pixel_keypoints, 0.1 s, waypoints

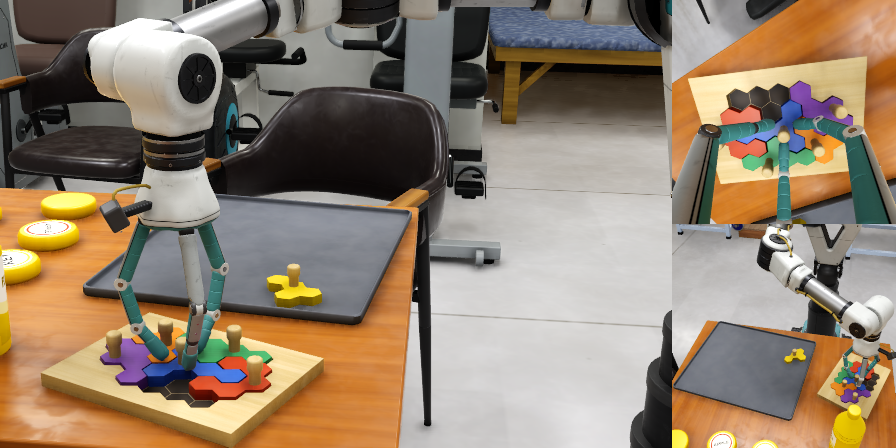R -161 132 982, -2 94 33, -42 -30 86, 29, tips 0 -21 200, 18 11 200, -18 10 199. Camera 478, 1 -95 -32

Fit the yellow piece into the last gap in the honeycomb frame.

R341490493353666495341640491t500500500i500500500m499500500
